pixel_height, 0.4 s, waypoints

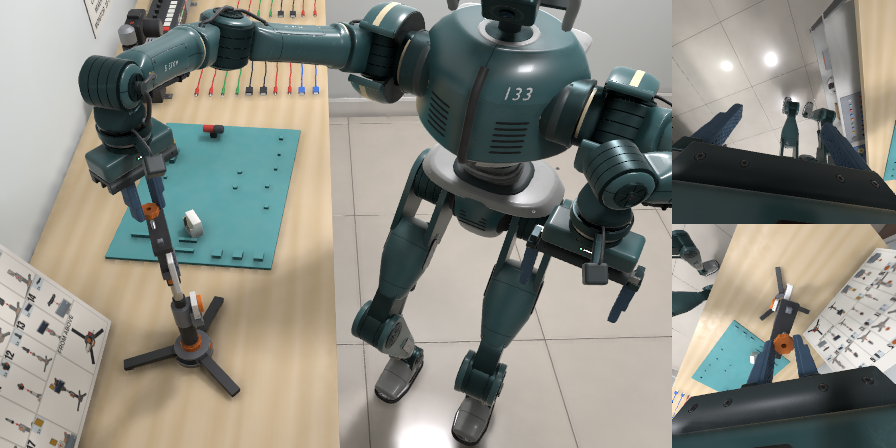R -276 643 669, 0 100 0, -64 0 -77, 26. L 311 672 531, 0 100 0, -85 0 53, 110. Base. Camera 1025, 0 71 70, 100 0 0

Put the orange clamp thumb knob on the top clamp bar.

R147206381500500500474 L569292353 B500500500
